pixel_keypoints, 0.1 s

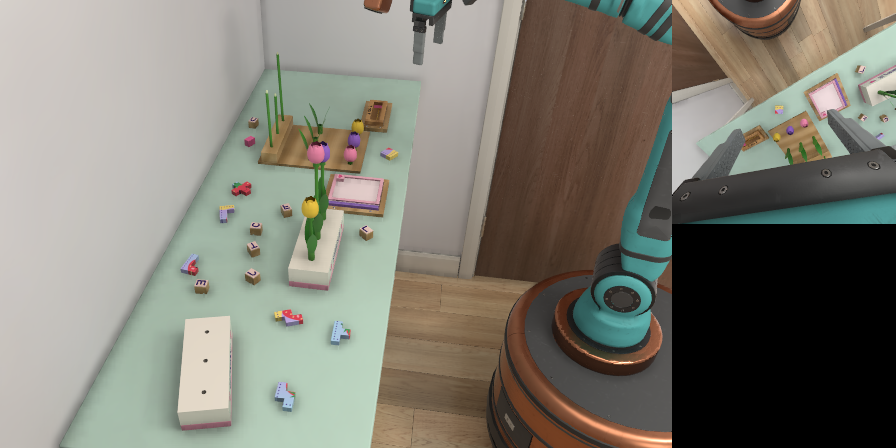R 200 -381 1450, -1 78 63, -46 56 -69, 110. Base. Camera 949, 0 -78 -63

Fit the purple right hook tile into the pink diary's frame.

R595156501600221501579255501 B537503501
